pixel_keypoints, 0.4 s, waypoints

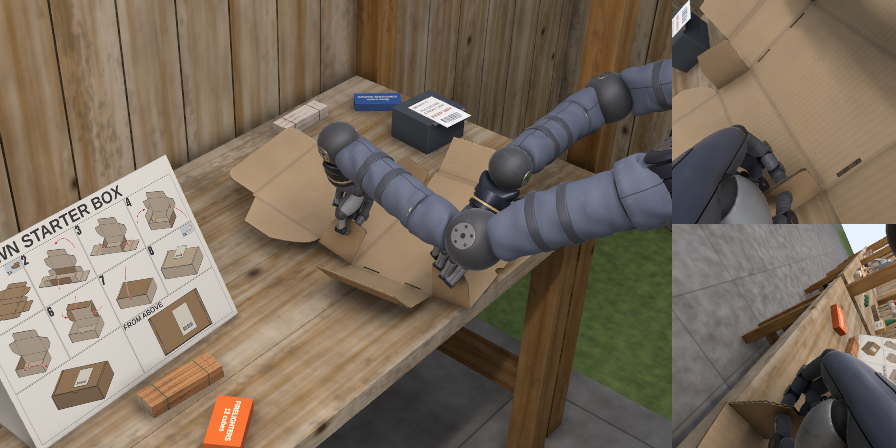R 199 99 1812, -27 68 68, -50 50 -70, 0, tips 18 36 106, 20 50 106, 6 45 66, -9 41 58, -21 40 53. L 22 19 1923, -25 89 39, -51 22 -83, 0, tips 16 -35 107, 20 -49 107, 6 -45 68, -10 -40 59, -21 -40 54. Base. Camera 1180, 1 -82 -58

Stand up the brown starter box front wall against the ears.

R636515502615579503609591501t502518489i503486490m500500498r499501498l500501499 L542438493521530492527524494t503480487i503516488m500500497r500500499l500499498 B500500500
